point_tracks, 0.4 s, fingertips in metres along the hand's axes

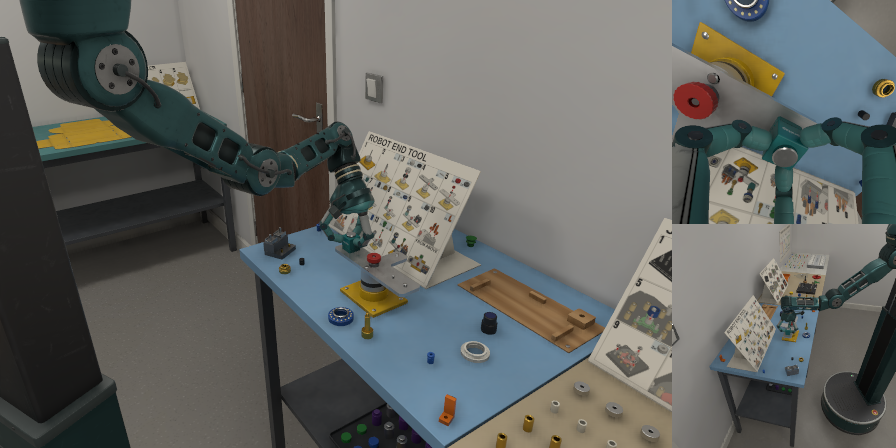R 36 42 1219, 0 88 48, -56 -40 73, 33, tips 0 -21 135, 23 13 137, -23 13 137. Base. Camera 1529, -2 -90 -44
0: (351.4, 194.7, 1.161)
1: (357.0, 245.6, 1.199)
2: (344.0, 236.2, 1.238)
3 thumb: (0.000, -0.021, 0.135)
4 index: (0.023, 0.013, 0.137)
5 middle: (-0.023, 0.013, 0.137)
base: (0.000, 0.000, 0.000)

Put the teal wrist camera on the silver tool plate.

0: (351.2, 196.9, 1.163)
1: (355.1, 246.2, 1.207)
2: (345.7, 239.4, 1.234)
3 thumb: (0.000, -0.017, 0.134)
4 index: (0.008, 0.008, 0.128)
5 middle: (-0.007, 0.007, 0.127)
